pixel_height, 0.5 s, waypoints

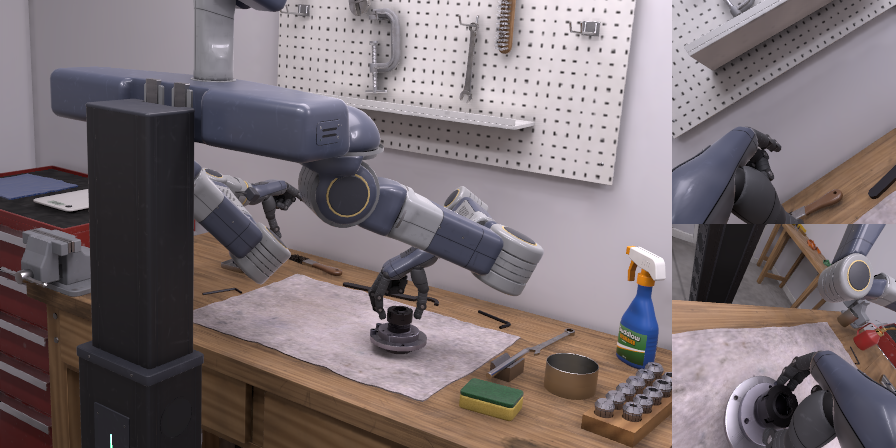R 151 598 1599, 1 100 -1, -100 1 -1, 53, tips 15 13 124, 24 81 125, 6 81 125, -10 40 66, -21 40 59. L -80 516 1981, 52 78 33, -55 61 -57, 69, tips 15 10 123, 15 -104 124, 6 -43 75, -10 -41 67, -21 -39 59. Base. Camera 677, 1 26 97, 100 -4 0

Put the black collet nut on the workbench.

R399311080500620500501t500499500i500500500m500500500r500500500l500499501 L291216162500500500501t500500500i500500500m500500500l500500500 B500500500
